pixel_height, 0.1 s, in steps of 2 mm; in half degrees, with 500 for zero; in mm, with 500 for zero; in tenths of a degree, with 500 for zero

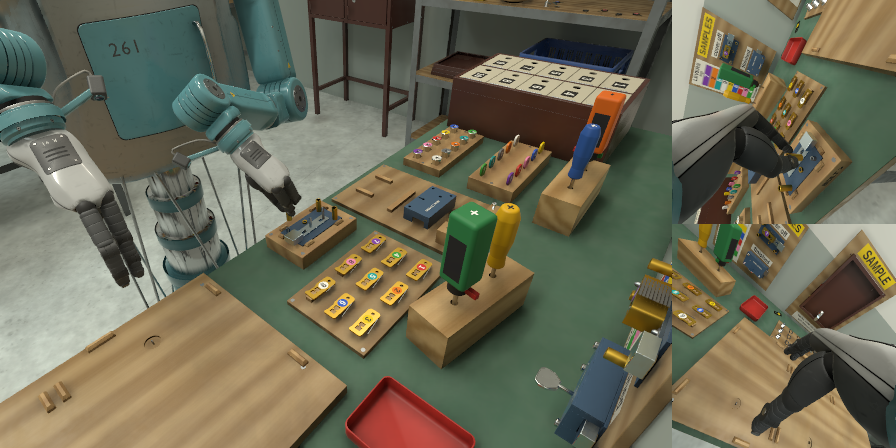R -275 312 372, 0 100 0, 67 0 -75, 96, tips 15 -12 123, 21 106 124, 4 106 125. L -102 429 602, 26 94 23, -74 5 67, 0, tips 15 -35 125, 16 -56 126, 6 -44 67. Base. Camera 1317, -2 61 79, 100 3 0

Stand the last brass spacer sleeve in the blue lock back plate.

R111244502 L284212439500500501501t500495499i501505498m500500500 B500500500
